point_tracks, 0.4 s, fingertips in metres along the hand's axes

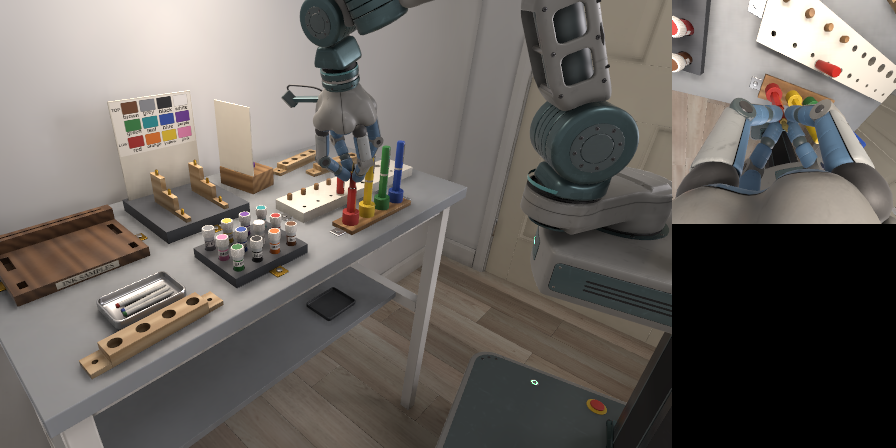R 31 -99 784, 14 76 63, 89 -38 26, 13, tips 0 -16 156, 15 0 157, 0 15 157, -16 0 157. Base. Camera 408, 4 -88 -48
0: (343.5, 106.5, 0.708)
1: (344.0, 171.5, 0.780)
2: (359.8, 165.3, 0.788)
3 thumb: (0.000, -0.016, 0.156)
4 index: (0.015, 0.000, 0.157)
5 middle: (0.000, 0.015, 0.157)
6 ring: (-0.016, 0.000, 0.157)
base: (0.000, 0.000, 0.000)

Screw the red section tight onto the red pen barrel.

0: (343.6, 104.3, 0.707)
1: (349.9, 172.4, 0.769)
2: (354.6, 160.9, 0.796)
3 thumb: (0.000, -0.018, 0.157)
4 index: (0.018, 0.000, 0.157)
5 middle: (0.000, 0.018, 0.157)
6 ring: (-0.018, 0.000, 0.157)
